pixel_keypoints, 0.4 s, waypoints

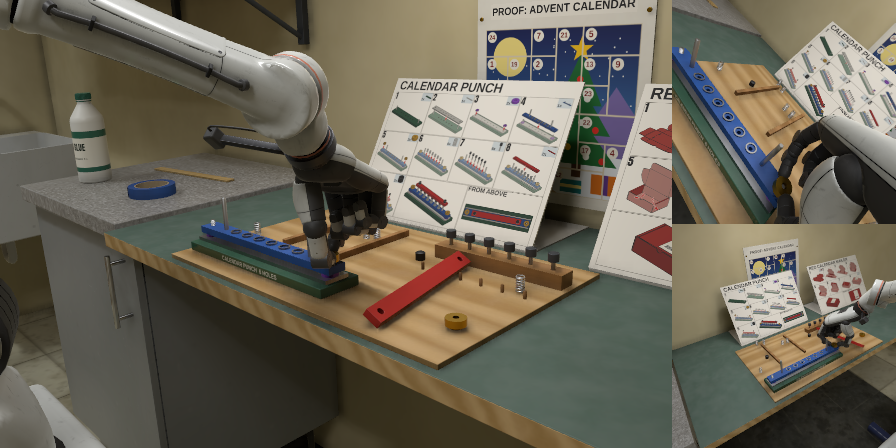R -4 55 952, 7 95 31, 42 -31 85, 7, tips 17 45 154, 31 85 157, 9 63 99, -14 58 88, -30 58 79. Base. Camera 1229, -5 -96 -28

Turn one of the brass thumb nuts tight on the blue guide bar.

R490435500491561497501549503t498495500i502505500m500500500r500500500l500500500 B500500500
